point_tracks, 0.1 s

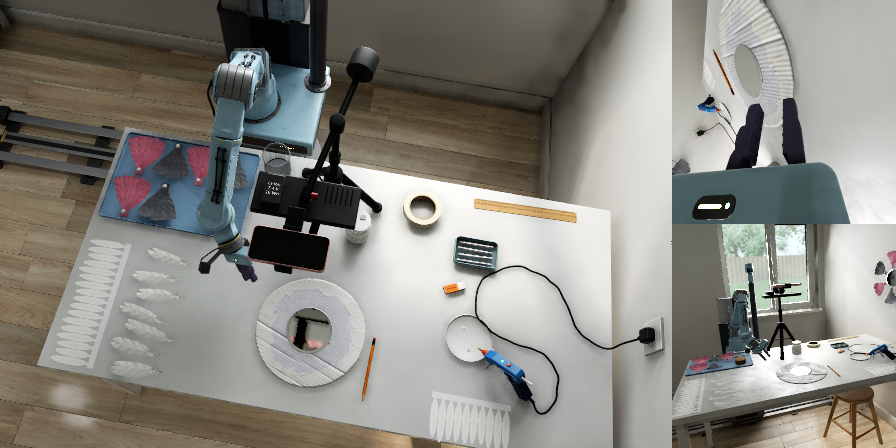R -239 139 1600, 35 85 39, -69 -5 73, 22. Base. Camera 1617, 4 -40 -92
0: (227.1, 237.2, 1.553)
1: (250.7, 275.7, 1.584)
2: (241.6, 274.0, 1.615)
base: (0.000, 0.000, 0.000)

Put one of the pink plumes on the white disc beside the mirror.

0: (213.3, 225.7, 1.561)
1: (235.1, 264.8, 1.596)
2: (225.1, 263.3, 1.624)
